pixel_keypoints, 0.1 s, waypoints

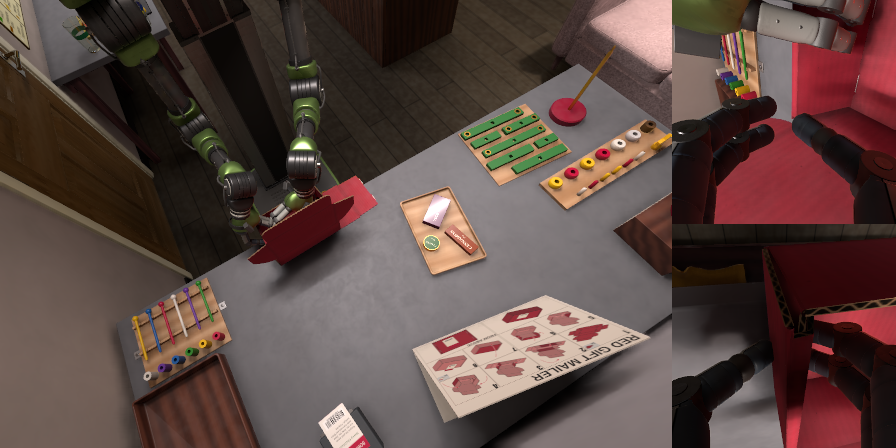R -232 49 1108, 42 50 76, 77 -64 0, 18, tips 0 -14 142, 12 22 145, -12 19 145. L -170 18 1010, -57 74 36, 64 12 76, 11, tips 0 15 145, 12 -14 147, -12 -14 147. Base. Camera 1813, -11 -41 -91

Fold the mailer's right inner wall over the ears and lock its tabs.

R410493509429524509434517509t500500500i500498500m500498500 L464463499448509503438508496t500500501i500500500m500500499 B500500500
